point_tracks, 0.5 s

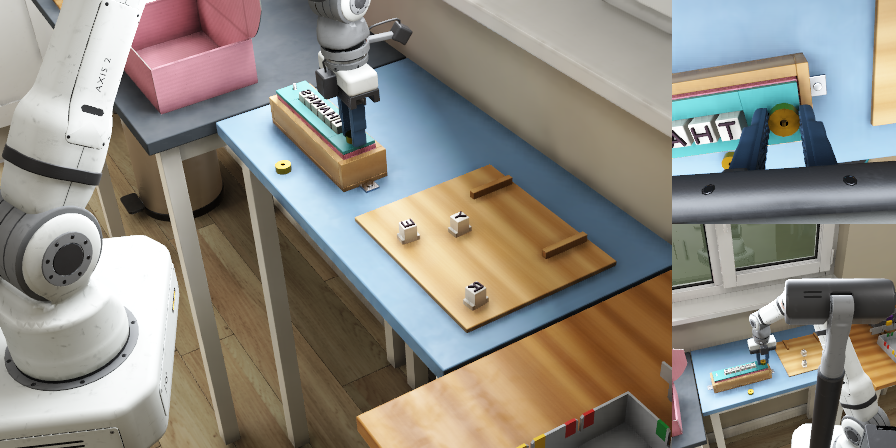R 27 -138 1529, 10 80 59, 41 51 -76, 25. Camera 877, -9 -80 -59
0: (345.6, 60.4, 1.459)
1: (346.8, 125.2, 1.546)
2: (359.3, 138.2, 1.513)

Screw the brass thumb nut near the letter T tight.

0: (345.9, 60.5, 1.459)
1: (361.0, 126.4, 1.540)
2: (345.1, 137.0, 1.520)
